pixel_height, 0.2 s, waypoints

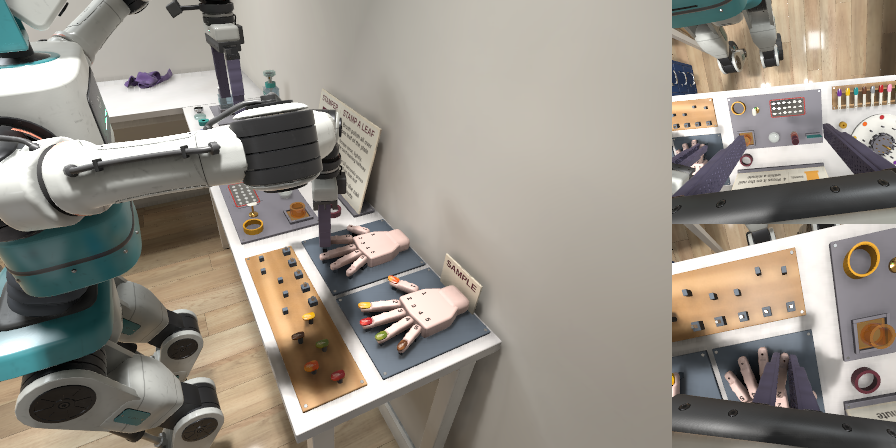R -24 517 649, 0 100 0, -8 0 100, 15. L -248 286 889, 0 100 0, -46 0 89, 128. Base. Camera 556, 0 59 81, 100 0 0

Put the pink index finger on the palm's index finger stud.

R324239034500500500485
